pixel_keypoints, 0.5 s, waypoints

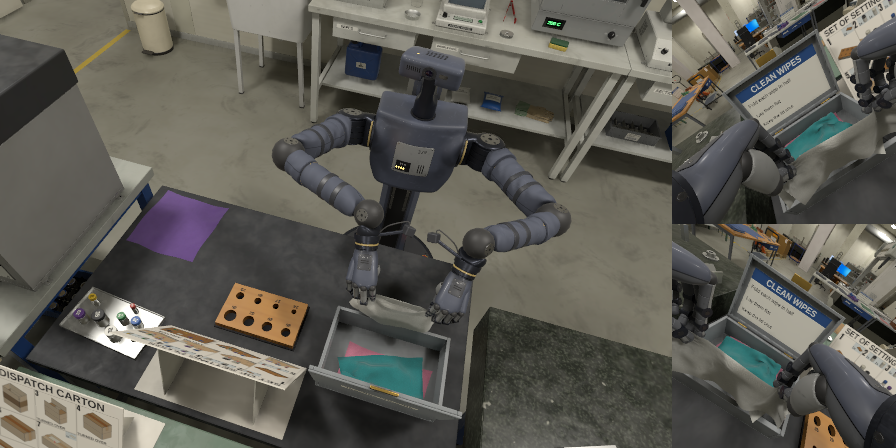R 89 188 1123, 7 71 70, -20 70 -68, 0, tips 12 44 120, 22 49 125, 5 55 123, -12 45 119, -28 49 109. L 242 230 1103, -24 62 75, 35 -66 66, 0, tips 17 -33 123, 21 -48 125, 4 -46 125, -12 -47 122, -28 -49 109. Base. Camera 2005, 6 -63 -77

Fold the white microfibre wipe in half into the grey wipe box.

R531566507t509531481i496474485m500494497r500500500l500500500 L612601507t504459478i497524487m502511493r500500500l500500500 B500500500
